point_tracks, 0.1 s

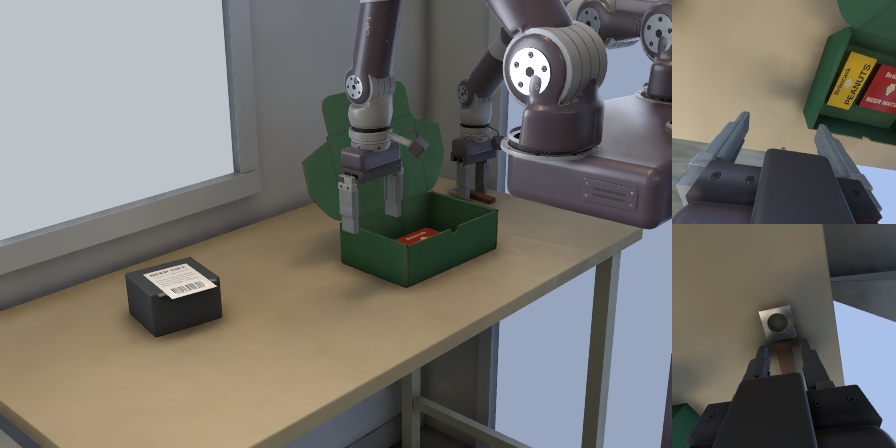R 306 -75 1982, 2 94 35, 79 -23 56, 44. L 60 -12 1474, 3 94 34, 70 -27 66, 94. Base. Camera 1426, -3 -94 -35
0: (473.2, 137.6, 1.939)
1: (461.3, 192.6, 1.964)
2: (481.5, 186.6, 2.000)
10: (369.9, 145.8, 1.432)
11: (393.8, 206.9, 1.511)
12: (347.4, 224.8, 1.436)
base: (0.000, 0.000, 0.000)

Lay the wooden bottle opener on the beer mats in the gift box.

0: (473.4, 137.7, 1.940)
1: (467.9, 190.8, 1.975)
2: (475.5, 188.5, 1.989)
10: (369.9, 145.8, 1.432)
11: (393.8, 206.8, 1.511)
12: (347.5, 224.8, 1.436)
